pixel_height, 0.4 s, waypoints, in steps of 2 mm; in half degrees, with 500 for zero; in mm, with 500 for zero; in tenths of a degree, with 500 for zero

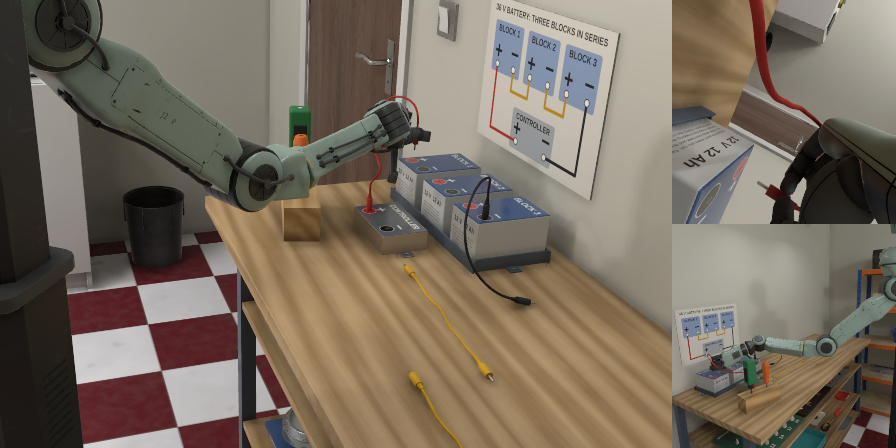R 193 524 1671, 74 26 62, -66 6 75, 0, tips 23 43 128, 25 67 130, 8 54 76, -14 52 68. Base. Camera 1530, 2 40 91, 100 -4 0

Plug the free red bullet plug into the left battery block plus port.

R415134500500499500501t501515492i503486492m500500498r500501498 B500500500
